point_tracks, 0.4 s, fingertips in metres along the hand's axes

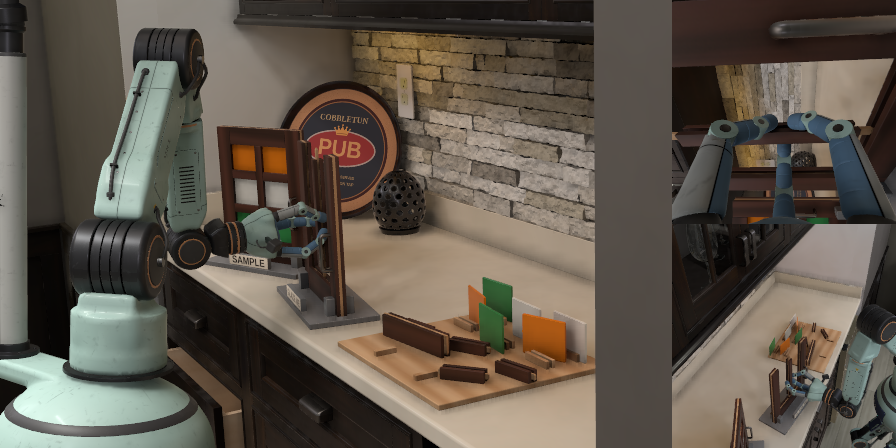R -30 2 2090, 94 -14 30, -11 72 68, 20, tips 0 -17 145, 14 5 144, -18 11 146. Base. Camera 615, -5 -97 -22
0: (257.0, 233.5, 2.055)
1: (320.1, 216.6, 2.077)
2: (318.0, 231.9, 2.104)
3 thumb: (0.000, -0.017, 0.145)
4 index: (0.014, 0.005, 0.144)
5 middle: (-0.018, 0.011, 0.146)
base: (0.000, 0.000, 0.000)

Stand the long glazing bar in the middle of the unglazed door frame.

0: (256.6, 227.0, 2.052)
1: (319.4, 213.0, 2.079)
2: (318.1, 222.8, 2.097)
3 thumb: (0.000, -0.016, 0.144)
4 index: (0.011, 0.006, 0.143)
5 middle: (-0.012, 0.006, 0.143)
